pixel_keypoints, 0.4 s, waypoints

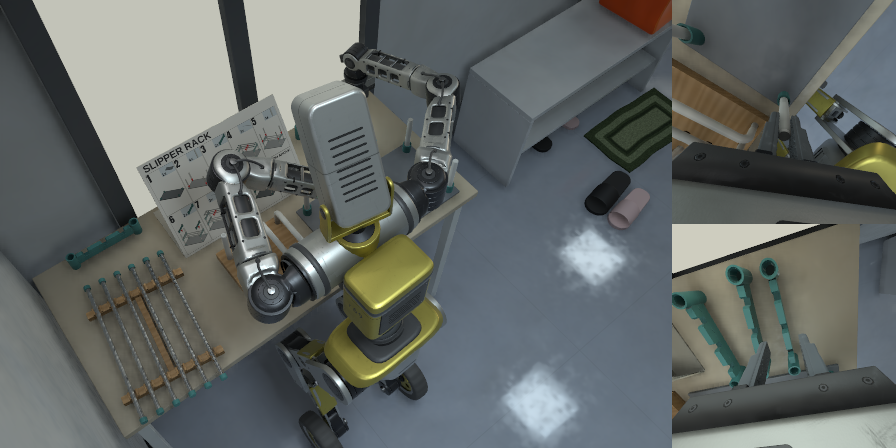R 56 -350 1947, 0 53 85, 81 -50 32, 41. L 33 33 1685, 0 53 85, 87 42 -26, 15. Base. Camera 1573, 0 -53 -85

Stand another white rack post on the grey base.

R518286503509335503525322503 L512480500515519501508515499 B500500500
